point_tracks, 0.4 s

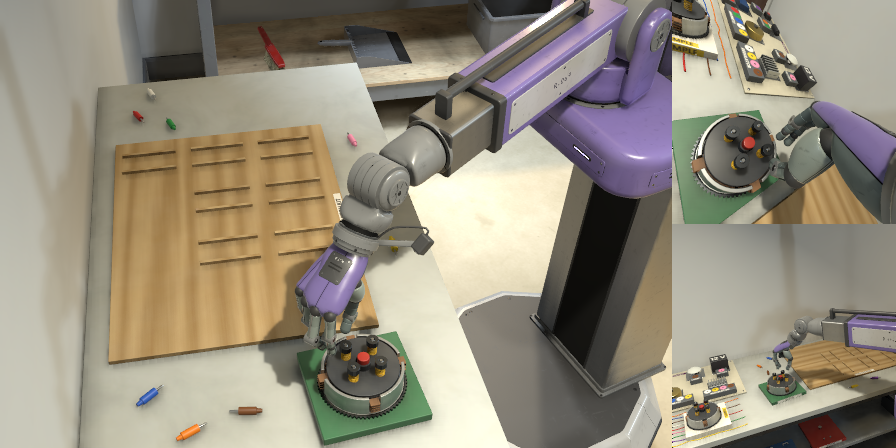R 0 158 1153, -1 74 67, -61 53 -59, 28, tips 15 26 122, 23 69 123, 7 69 122, -9 31 78, -18 33 68. Base. Camera 1847, 0 -74 -67
0: (335.6, 275.6, 1.073)
1: (345.3, 324.5, 1.168)
2: (324.6, 345.3, 1.139)
3: (0.015, 0.026, 0.122)
4: (0.023, 0.069, 0.123)
5: (0.007, 0.069, 0.122)
6: (-0.009, 0.031, 0.078)
7: (-0.018, 0.033, 0.068)
base: (0.000, 0.000, 0.000)

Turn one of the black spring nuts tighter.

0: (338.9, 275.5, 1.072)
1: (341.9, 322.3, 1.170)
2: (334.4, 348.2, 1.134)
3: (0.015, 0.025, 0.122)
4: (0.024, 0.069, 0.123)
5: (0.007, 0.068, 0.123)
7: (-0.018, 0.033, 0.071)
